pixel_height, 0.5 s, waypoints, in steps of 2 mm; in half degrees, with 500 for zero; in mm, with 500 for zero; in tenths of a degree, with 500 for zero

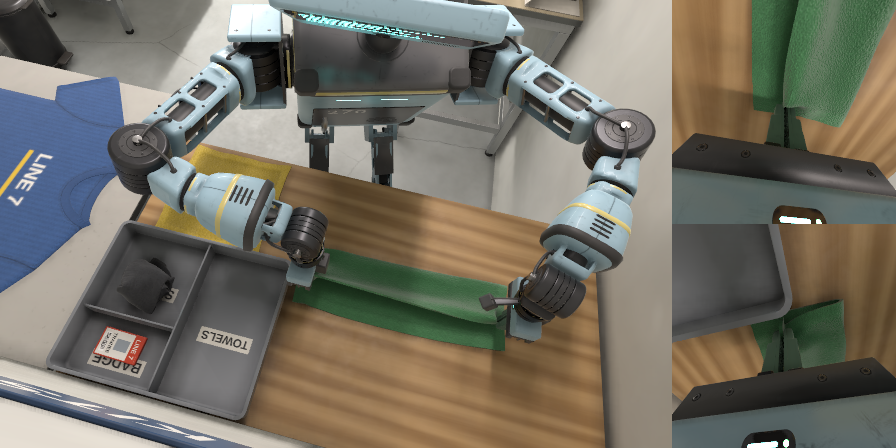R -23 851 314, 0 100 -1, 25 1 97, 3. L 395 851 216, -1 100 -1, 25 1 97, 3. Base. Camera 1698, 4 89 46, 100 -5 0

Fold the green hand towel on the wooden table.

R307285418500500500498 L503330418500500500497 B500500500
